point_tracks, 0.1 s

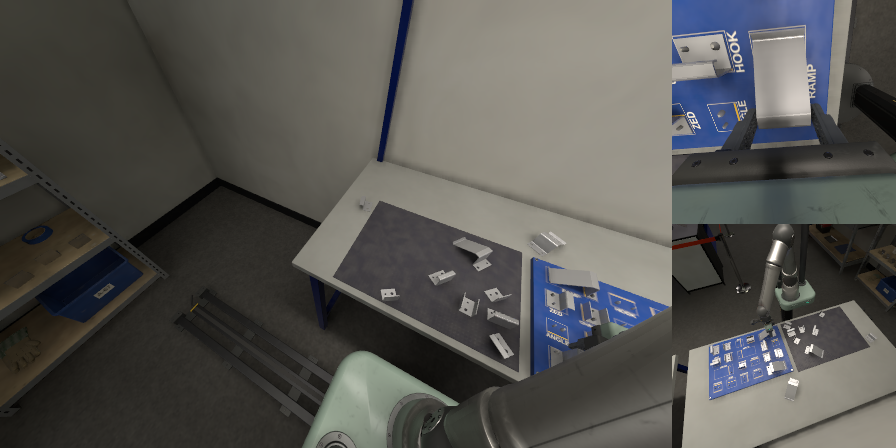R 567 325 524, -1 64 77, -49 67 -56, 65. Base. Camera 661, 0 -64 -77
0: (630.0, 351.9, 0.431)
1: (575.7, 344.2, 0.548)
2: (580.1, 381.5, 0.500)
base: (0.000, 0.000, 0.000)

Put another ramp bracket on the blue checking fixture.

0: (630.1, 351.9, 0.431)
1: (575.6, 343.4, 0.549)
2: (580.2, 382.4, 0.499)
